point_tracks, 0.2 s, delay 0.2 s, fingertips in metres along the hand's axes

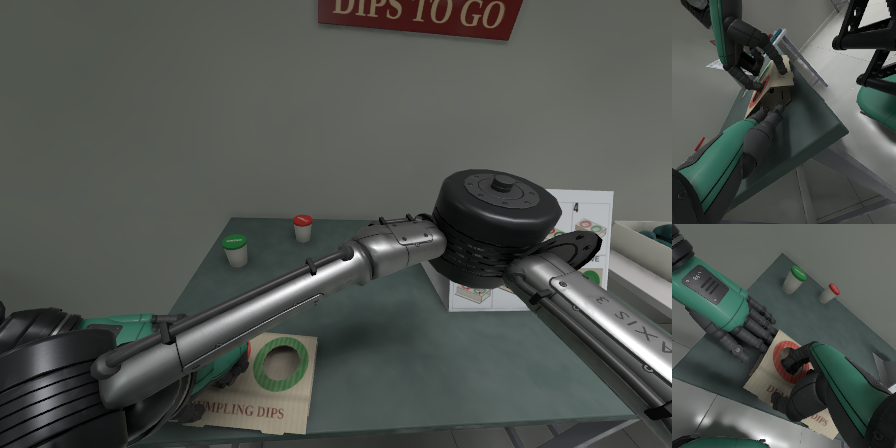R -174 227 301, -8 89 44, 5 -44 90, 27, tips 16 28 123, 24 69 125, 7 69 126, -10 40 66, -22 39 59. L -300 249 383, 12 72 68, -98 18 -1, 30, tips 55 -104 75, 27 -143 97, 5 -153 102, -17 -146 97, -40 -123 85. Base. Camera 1168, 6 -85 -53
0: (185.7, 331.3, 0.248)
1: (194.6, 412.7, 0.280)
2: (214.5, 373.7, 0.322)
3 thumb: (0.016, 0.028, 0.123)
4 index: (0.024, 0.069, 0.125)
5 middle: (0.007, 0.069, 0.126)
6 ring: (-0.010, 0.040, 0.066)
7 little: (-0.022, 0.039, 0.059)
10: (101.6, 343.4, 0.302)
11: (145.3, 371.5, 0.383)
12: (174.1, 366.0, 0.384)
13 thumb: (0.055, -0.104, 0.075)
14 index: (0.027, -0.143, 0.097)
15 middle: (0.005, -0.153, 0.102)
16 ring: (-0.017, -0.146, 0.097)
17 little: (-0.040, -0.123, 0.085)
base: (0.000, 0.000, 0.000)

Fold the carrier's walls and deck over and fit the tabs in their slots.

0: (191.4, 349.5, 0.237)
1: (203.3, 398.2, 0.300)
2: (214.2, 372.5, 0.323)
3 thumb: (0.015, 0.033, 0.123)
4 index: (0.023, 0.066, 0.125)
5 middle: (0.007, 0.066, 0.125)
6 ring: (-0.010, 0.040, 0.063)
7 little: (-0.021, 0.039, 0.057)
10: (106.9, 346.8, 0.306)
11: (148.9, 373.9, 0.386)
12: (169.4, 370.6, 0.388)
13 thumb: (0.056, -0.104, 0.075)
14 index: (0.031, -0.132, 0.108)
15 middle: (0.006, -0.142, 0.113)
16 ring: (-0.020, -0.145, 0.097)
